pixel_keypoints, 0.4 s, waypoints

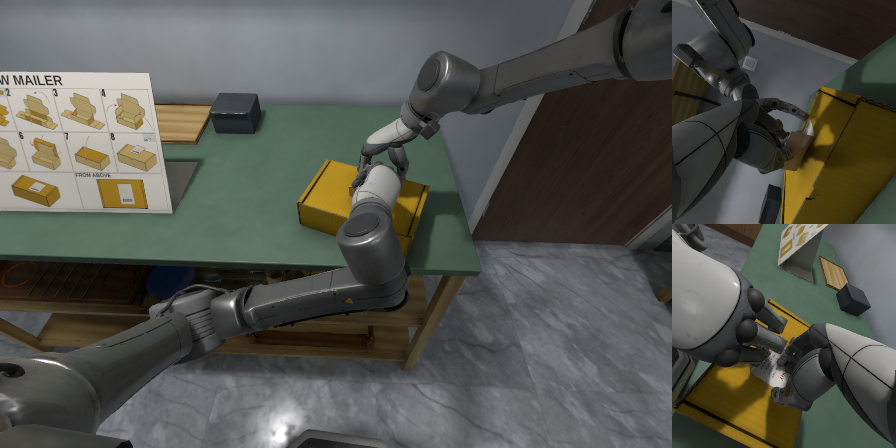R 103 -82 681, 14 76 63, -91 -16 40, 32, tips 15 26 134, 25 76 135, 6 73 135, -12 76 131. L 60 -62 641, -28 -5 96, -55 83 -12, 0, tips 18 -49 132, 27 -59 136, 6 -59 136, -12 -53 131. Base. Camera 561, 0 -65 -76

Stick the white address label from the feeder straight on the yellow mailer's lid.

R544365507561446503534442507t500499500i499501501m500509503r500501500 L555450492525461493530449493t500501500i498498500m499499500r500499500 B500499500
